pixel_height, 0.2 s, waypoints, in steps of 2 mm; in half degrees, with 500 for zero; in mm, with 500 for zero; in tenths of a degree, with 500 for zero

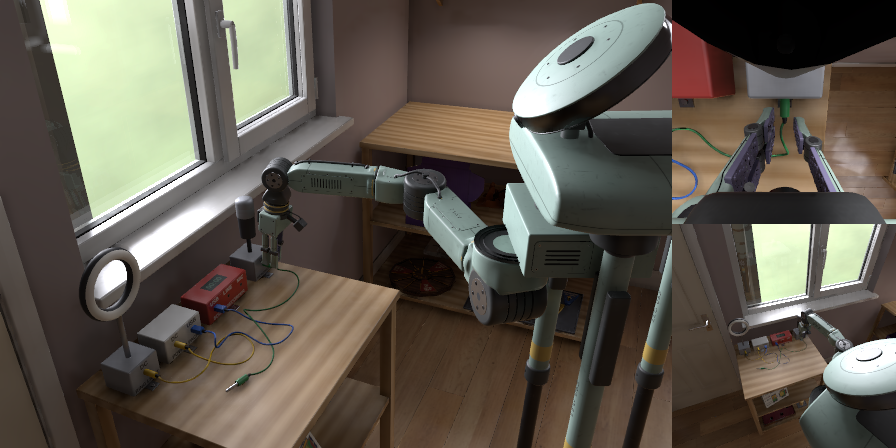R -193 838 1408, -13 99 6, 44 0 90, 24. Base. Camera 1664, -2 47 88, 100 3 0

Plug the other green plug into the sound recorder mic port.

R273253425508492507500 B500500500
